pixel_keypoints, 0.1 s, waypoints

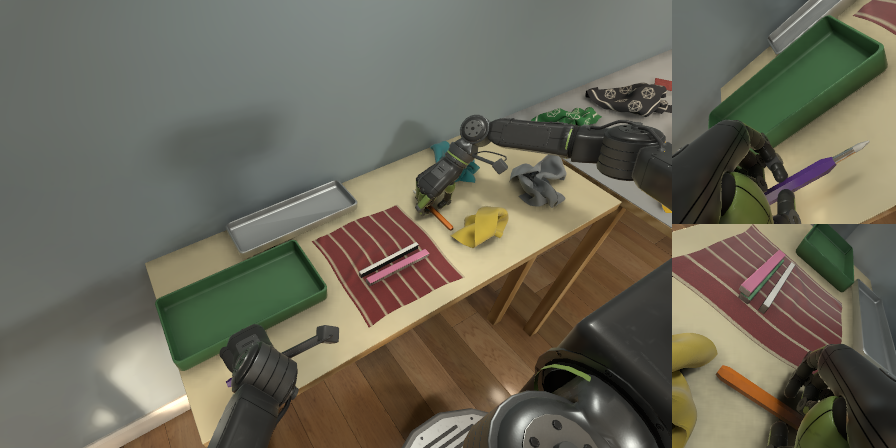R 245 -32 1019, 2 69 72, -87 36 -32, 14, tips 18 26 106, 18 67 108, 6 44 74, -10 40 66, -21 39 59. L -124 250 700, 3 68 73, 52 61 -59, 1, tips 18 -34 107, 19 -57 108, 6 -44 65, -10 -42 57, -22 -41 52. Base. Camera 1515, -2 -68 -74

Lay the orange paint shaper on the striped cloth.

R603426500599477499590483502t500500500i500500500m500500500r500499499l501500499 L417662500430716502427705498t500496498i500504498m500500500r500500500l501501501 B500499500
